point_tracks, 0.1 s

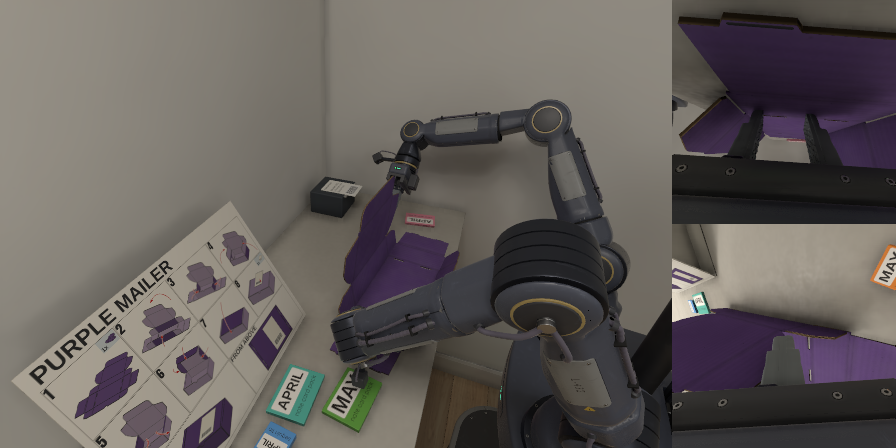R 144 -30 999, -32 94 -10, 35 22 91, 0. L 116 211 797, 38 15 91, -87 -27 41, 42. Base. Camera 628, 0 -84 -54
0: (402.8, 170.1, 1.011)
1: (388.3, 210.9, 0.990)
2: (389.9, 212.8, 1.008)
10: (373.4, 328.2, 0.688)
11: (376.1, 316.9, 0.810)
12: (403.3, 327.9, 0.785)
base: (0.000, 0.000, 0.000)

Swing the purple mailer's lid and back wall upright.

0: (396.6, 170.7, 1.035)
1: (381.0, 210.3, 1.016)
2: (382.6, 212.1, 1.034)
10: (373.9, 330.4, 0.692)
11: (376.2, 320.1, 0.814)
12: (403.3, 331.2, 0.789)
